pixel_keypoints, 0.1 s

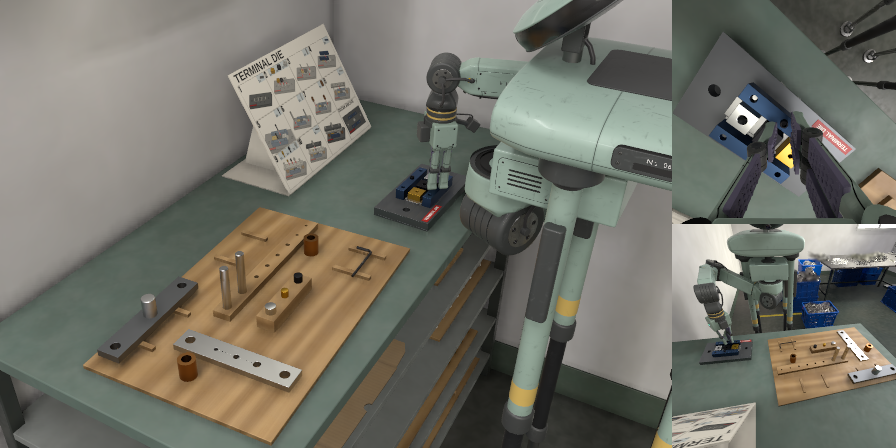R 223 -101 1620, 0 84 54, 17 53 -83, 16. Base. Camera 1707, 1 -84 -54

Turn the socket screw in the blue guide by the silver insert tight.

R602359499594425500604438498 B500500500
